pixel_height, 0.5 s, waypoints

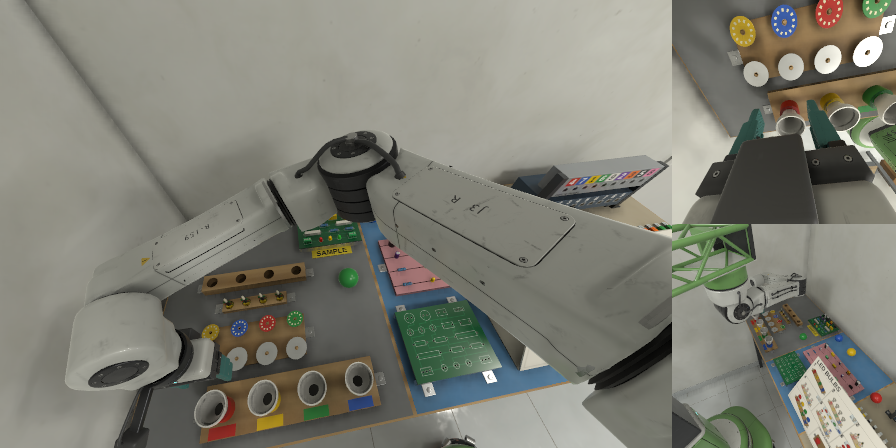R -233 505 68, 0 100 -1, 99 0 16, 63. Base. Camera 616, 0 77 64, 100 0 0

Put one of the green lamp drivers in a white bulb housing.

R217295087501500500452 B500500500
